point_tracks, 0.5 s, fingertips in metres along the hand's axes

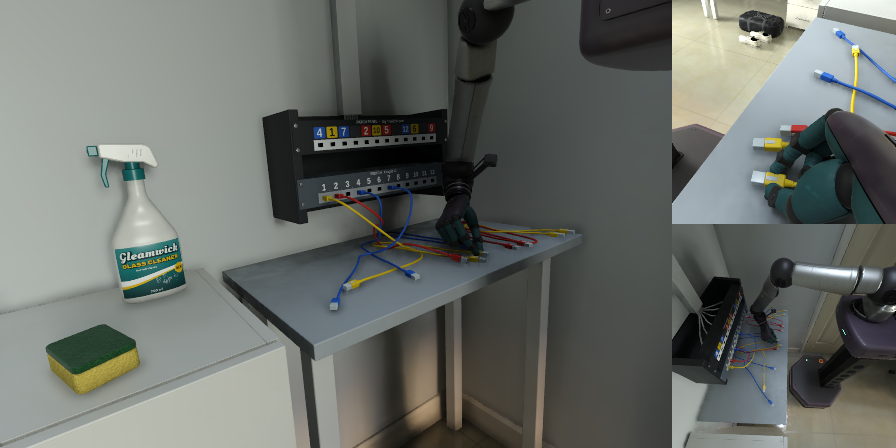R 309 56 790, 38 90 -23, -79 19 -59, 0, tips 17 36 124, 20 58 126, 7 43 71, -10 40 64, -21 39 57. Base. Camera 1031, -8 -98 -20
0: (449.6, 200.6, 0.817)
1: (476.8, 247.2, 0.795)
2: (471.8, 249.3, 0.784)
3 thumb: (0.017, 0.036, 0.124)
4 index: (0.020, 0.058, 0.126)
5 middle: (0.007, 0.043, 0.071)
6 ring: (-0.010, 0.040, 0.064)
7 little: (-0.021, 0.039, 0.057)
base: (0.000, 0.000, 0.000)

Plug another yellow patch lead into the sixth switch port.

0: (449.1, 195.5, 0.816)
1: (476.4, 242.0, 0.795)
2: (471.4, 244.0, 0.783)
3 thumb: (0.019, 0.054, 0.117)
4 index: (0.020, 0.035, 0.116)
5 middle: (0.007, 0.043, 0.066)
6 ring: (-0.010, 0.041, 0.058)
7 little: (-0.021, 0.040, 0.053)
